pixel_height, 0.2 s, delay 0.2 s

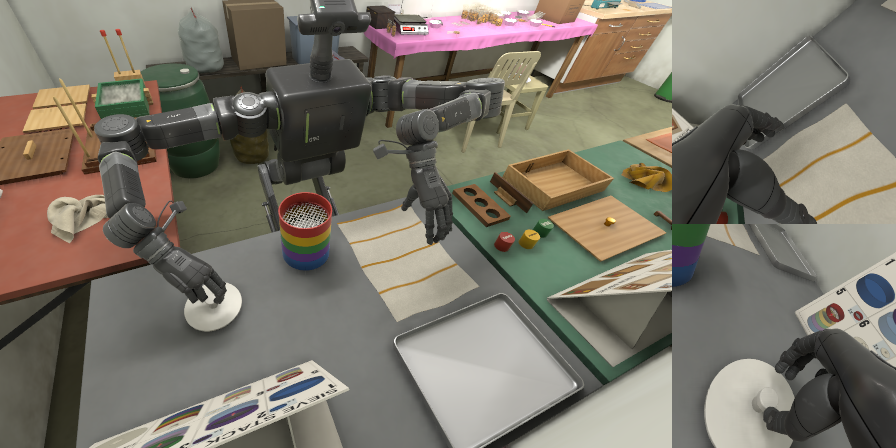R -261 672 416, 15 99 -7, 90 -16 -40, 39, tips 15 20 124, 24 74 125, 7 74 125, -10 40 66, -22 40 59. L 228 557 557, 0 100 0, -42 0 91, 96, tips 15 12 123, 21 -106 124, 4 -106 125, -13 -107 122, -28 -104 102. Base. Camera 736, 4 72 70, 100 -5 0

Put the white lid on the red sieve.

R210298037500500500489t500506500i500494500m500494500r500500500l500500500 L417222178500500500500 B500500500
